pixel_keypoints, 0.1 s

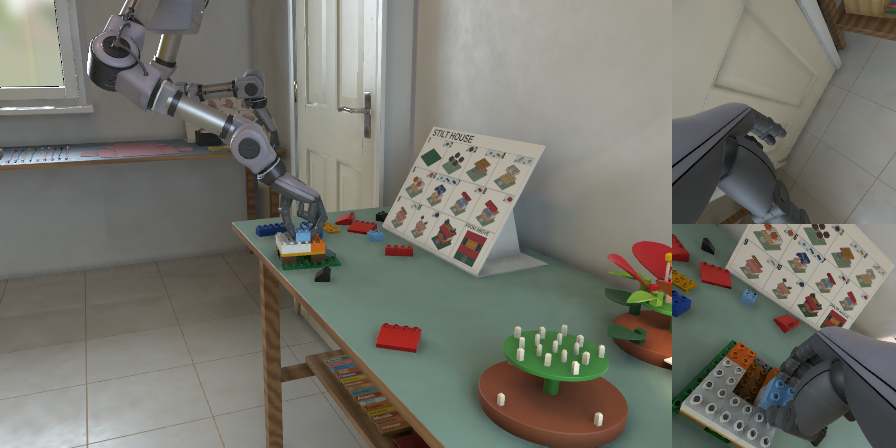R -75 15 1293, 1 96 27, 97 -7 22, 25, tips 15 27 124, 22 68 125, 5 68 125, -12 43 55, -28 41 51. L -282 -280 2096, -49 77 42, -87 -42 -25, 96, tips 15 12 123, 26 -105 124, 5 -106 125, -16 -106 122, -39 -101 104. Base. Camera 428, 0 -97 -26

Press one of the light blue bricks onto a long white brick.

R464431500458512502472511499t504537483i498479493m500481492r500500500l500500500 L435338500405369500434392500l500499499 B500500500
